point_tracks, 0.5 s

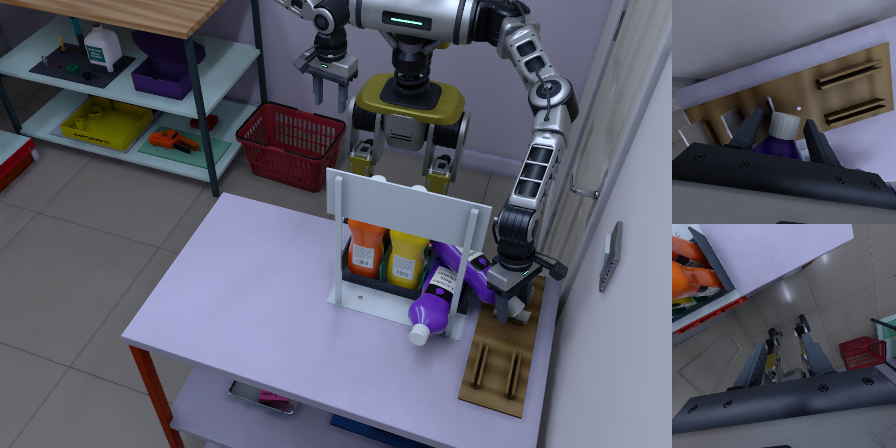R -13 -272 1439, -1 71 71, -85 -37 36, 50. L 357 167 1293, 13 80 59, -77 45 -44, 58. Base. Camera 1103, 0 -70 -72
0: (329.6, 54.0, 1.354)
1: (342.8, 106.6, 1.427)
2: (316.3, 97.1, 1.452)
10: (514.6, 260.7, 1.222)
11: (499.6, 316.1, 1.276)
12: (524.7, 296.4, 1.310)
base: (0.000, 0.000, 0.000)

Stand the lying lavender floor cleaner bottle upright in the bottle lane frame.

0: (329.6, 54.0, 1.354)
1: (342.7, 106.6, 1.427)
2: (316.3, 97.1, 1.452)
10: (514.9, 260.8, 1.222)
11: (503.9, 313.0, 1.282)
12: (521.0, 299.6, 1.305)
